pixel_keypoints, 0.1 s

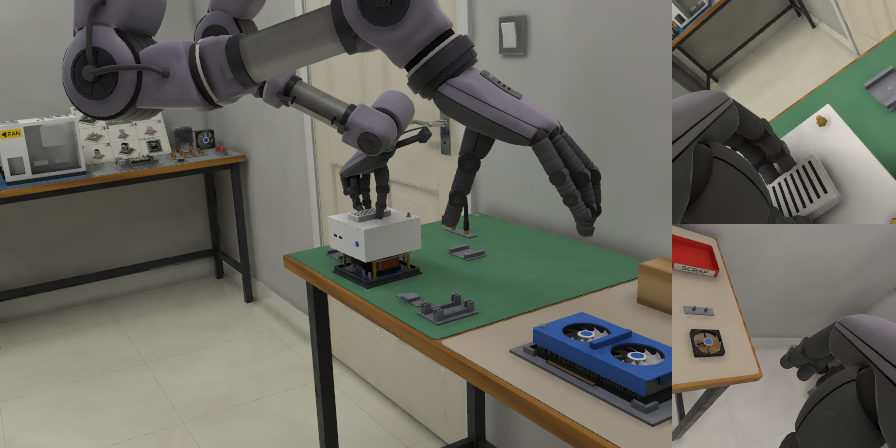R 164 -8 645, 7 96 26, 96 1 -29, 96, tips 15 -12 123, 26 105 124, 5 106 125, -16 106 122, -40 102 103. L 71 -28 1394, 7 96 27, 49 20 -85, 33, tips 16 -24 124, 23 -72 125, 5 -72 125, -12 -43 55, -28 -40 51. Base. Camera 475, -7 -96 -26

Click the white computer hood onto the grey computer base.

R677287500t500500500 L531400503541491507531486498t504460483i498522493m500520492r500500500l500500500
